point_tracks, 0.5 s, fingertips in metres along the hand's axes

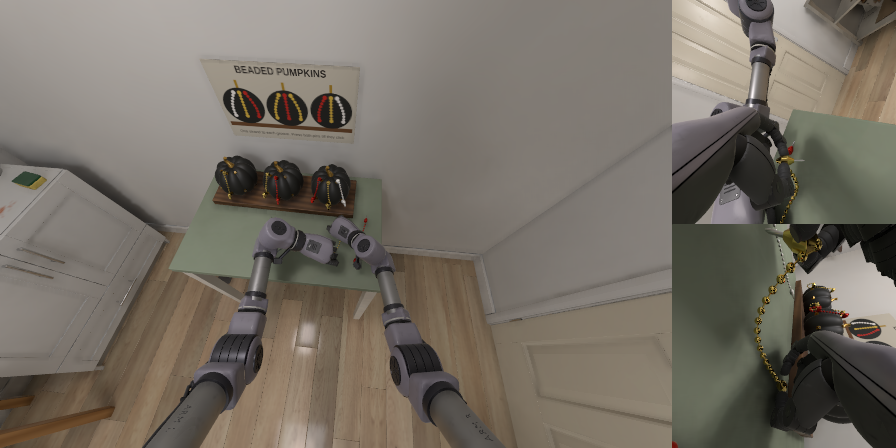R 25 14 877, 13 -21 97, -93 -36 4, 11, tips 15 28 108, 23 65 110, 5 43 74, -11 40 66, -27 38 59. L -15 110 772, 41 18 89, -83 -33 45, 1, tips 15 -34 108, 22 -55 109, 5 -45 63, -12 -43 55, -28 -40 51. Base. Head 0 60. Camera 1592, 0 -50 -87
0: (337.8, 234.7, 0.761)
1: (345.0, 228.1, 0.876)
2: (337.6, 225.2, 0.878)
3 thumb: (0.015, 0.028, 0.108)
4 index: (0.023, 0.065, 0.110)
5 middle: (0.005, 0.043, 0.074)
6 ring: (-0.011, 0.040, 0.066)
7 little: (-0.027, 0.038, 0.059)
10: (313.1, 252.8, 0.665)
11: (328.1, 253.9, 0.777)
12: (333.1, 256.3, 0.767)
13 thumb: (0.015, -0.034, 0.108)
14 index: (0.022, -0.055, 0.109)
15 middle: (0.005, -0.045, 0.063)
16 ring: (-0.012, -0.043, 0.055)
17 little: (-0.028, -0.040, 0.051)
base: (0.000, 0.000, 0.000)
head: (0.002, 1.046)

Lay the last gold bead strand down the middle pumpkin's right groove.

0: (337.7, 235.7, 0.767)
1: (344.0, 228.7, 0.883)
2: (338.3, 226.4, 0.884)
3 thumb: (0.017, 0.034, 0.106)
4 index: (0.022, 0.056, 0.106)
5 middle: (0.005, 0.043, 0.071)
6 ring: (-0.011, 0.040, 0.063)
7 little: (-0.027, 0.038, 0.057)
10: (313.2, 252.8, 0.665)
11: (328.3, 253.9, 0.776)
12: (333.0, 256.2, 0.767)
13 thumb: (0.016, -0.039, 0.106)
14 index: (0.022, -0.050, 0.106)
17 little: (-0.027, -0.039, 0.051)
